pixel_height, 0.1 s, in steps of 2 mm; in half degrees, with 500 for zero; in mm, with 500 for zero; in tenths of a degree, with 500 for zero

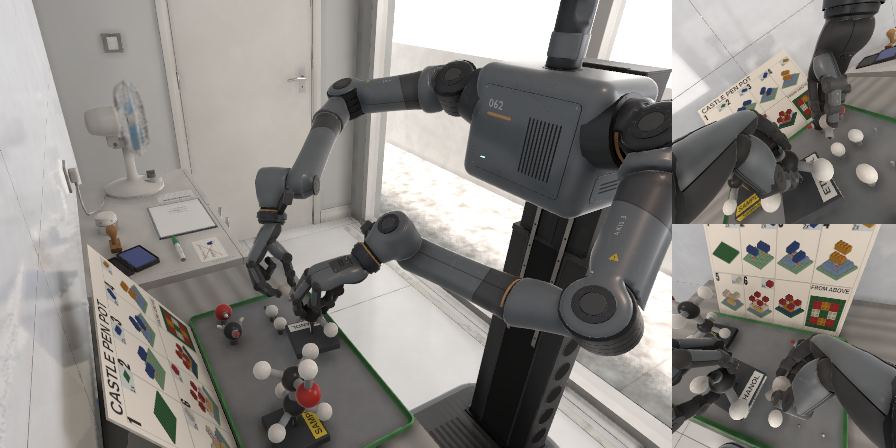R -102 555 759, 54 78 -31, -81 39 -44, 19, tips 17 29 123, 25 65 124, 6 65 124, -14 43 56. L -35 552 687, -29 96 -2, 89 28 37, 31, tips 16 -23 124, 26 -69 125, 6 -71 125, -14 -43 56. Base. Camera 1481, 1 47 88, 100 -2 0

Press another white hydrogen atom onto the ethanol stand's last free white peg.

R282287466497502484485t503526490i499485495m500487494r500500500 L313303469501519500485t503473492i499512496m500513495r500500500 B500500500
